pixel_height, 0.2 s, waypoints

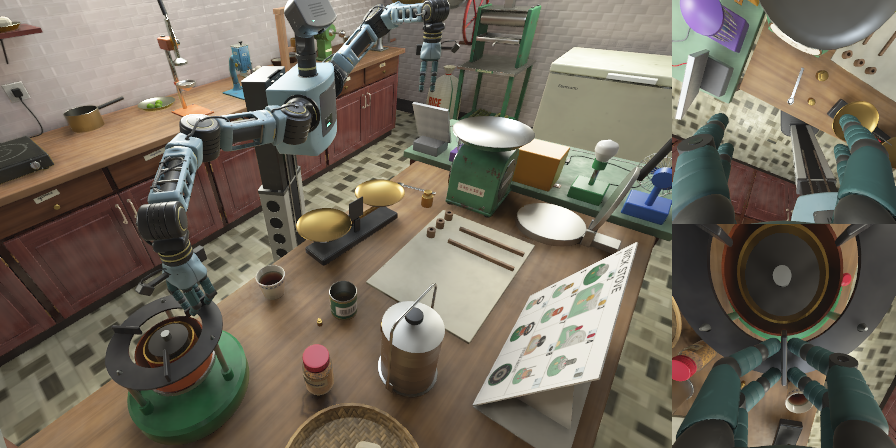R -333 593 510, -1 100 -2, -82 0 58, 6, tips 19 -11 131, 19 11 131, -19 11 131, -19 -11 131. L 307 396 1318, 0 100 0, -24 0 -97, 112, tips 19 66 131, 19 -66 131, -19 -66 131, -19 66 131. Base. Camera 815, -3 61 79, 100 5 0

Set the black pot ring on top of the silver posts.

R193294245500500500505t500497500i500502500m500502500r500498500 L427081418
